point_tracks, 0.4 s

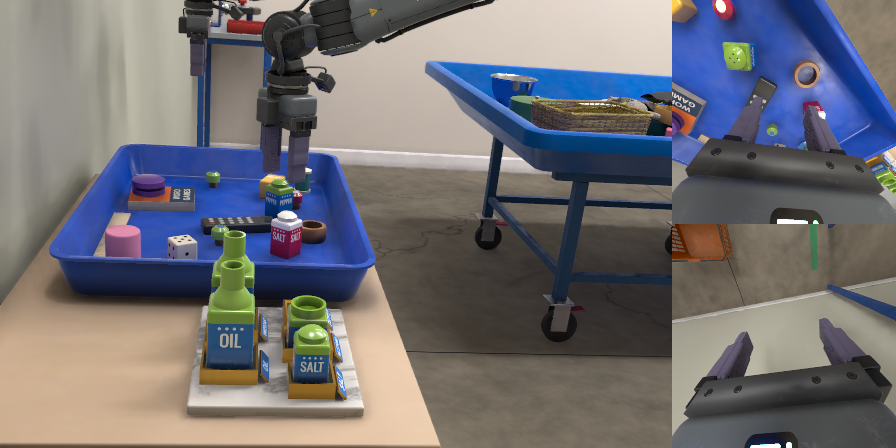R -327 -372 1802, -8 94 33, 10 34 -94, 94. L -83 -87 1203, -7 94 33, 62 30 -73, 59. Base. Camera 441, 8 -94 -33
0: (198.2, 14.5, 1.762)
1: (199.2, 63.2, 1.855)
2: (195.6, 70.2, 1.748)
10: (286.4, 92.7, 1.164)
11: (297.2, 174.6, 1.174)
12: (268.9, 162.4, 1.231)
base: (0.000, 0.000, 0.000)

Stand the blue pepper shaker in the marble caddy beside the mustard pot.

0: (198.1, 14.4, 1.762)
1: (199.0, 63.1, 1.855)
2: (195.5, 70.1, 1.748)
10: (282.8, 90.1, 1.242)
11: (295.1, 166.5, 1.256)
12: (264.2, 155.8, 1.307)
